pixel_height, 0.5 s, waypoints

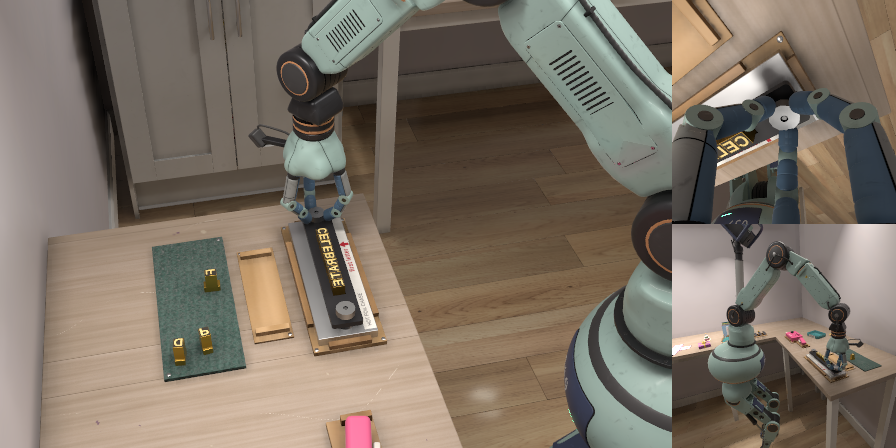R -34 865 1037, 0 100 -1, 77 1 64, 19, tips 0 -17 145, 17 4 145, -14 13 146. Base. Camera 922, 0 65 76, 100 0 0

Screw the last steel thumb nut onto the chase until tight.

R315210057500501500508t500494500i504502500m496502500 B500500500
